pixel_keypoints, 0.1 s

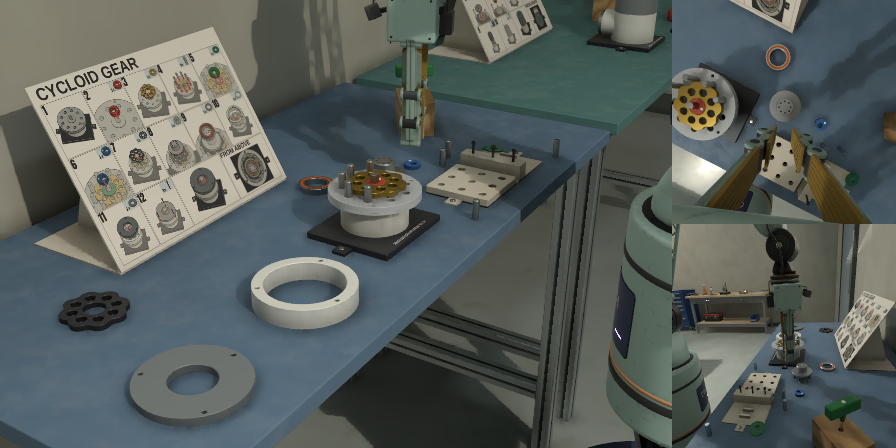R 134 -165 1576, 0 91 41, 24 -40 88, 30. Base. Camera 653, -2 -90 -44

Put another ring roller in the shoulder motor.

R594260531589364533594351531 B500500500
